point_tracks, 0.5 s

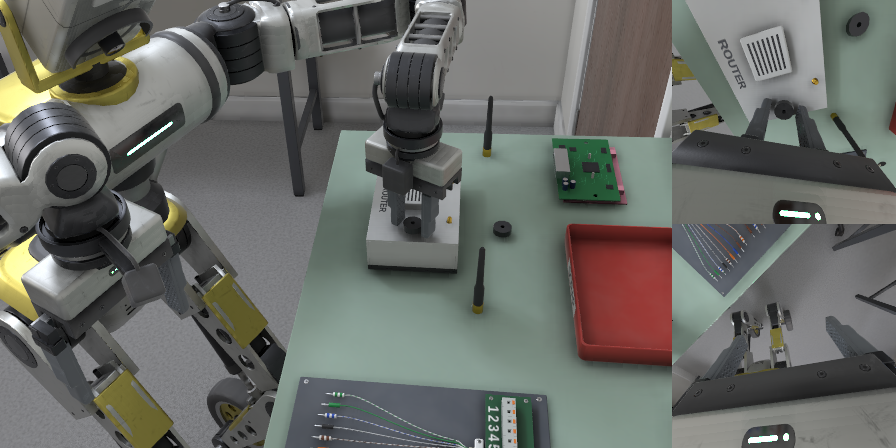R -186 106 678, 7 75 66, -56 58 -59, 110. L 100 -5 978, 7 75 66, 80 35 -48, 35. Base. Camera 725, -7 -75 -66
0: (91.7, 243.4, 0.599)
1: (178.9, 295.1, 0.717)
2: (74.3, 391.6, 0.639)
10: (411.9, 144.0, 0.899)
11: (430.4, 227.0, 0.964)
12: (394.2, 212.2, 0.991)
base: (0.000, 0.000, 0.000)

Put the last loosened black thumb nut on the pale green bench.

0: (91.9, 243.4, 0.599)
1: (179.0, 295.1, 0.717)
2: (74.5, 391.5, 0.639)
10: (411.4, 143.8, 0.899)
11: (410.7, 233.6, 0.957)
12: (413.0, 205.9, 0.998)
